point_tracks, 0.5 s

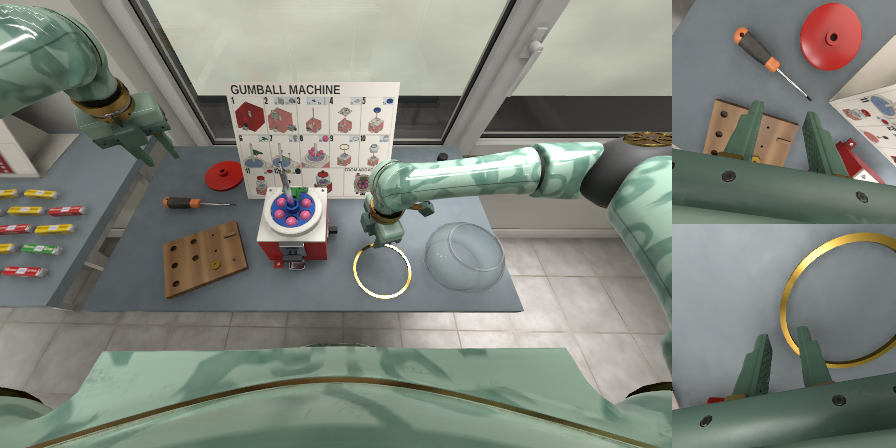R 100 36 570, -1 50 87, 26 84 -48, 26. L -370 -144 472, -11 35 93, 87 -42 26, 40. Base. Head 0 60. Camera 555, 0 -50 -86
0: (383.9, 211.5, 0.466)
1: (371.3, 229.4, 0.581)
2: (377.5, 245.1, 0.559)
10: (113.1, 107.3, 0.360)
11: (174.5, 149.8, 0.480)
12: (144.1, 159.5, 0.464)
base: (0.000, 0.000, 0.000)
head: (-0.007, 1.042)

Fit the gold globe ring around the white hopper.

0: (381.9, 215.5, 0.481)
1: (370.4, 232.6, 0.596)
2: (376.5, 247.9, 0.573)
10: (114.0, 107.8, 0.361)
11: (175.0, 150.0, 0.480)
12: (144.7, 159.6, 0.465)
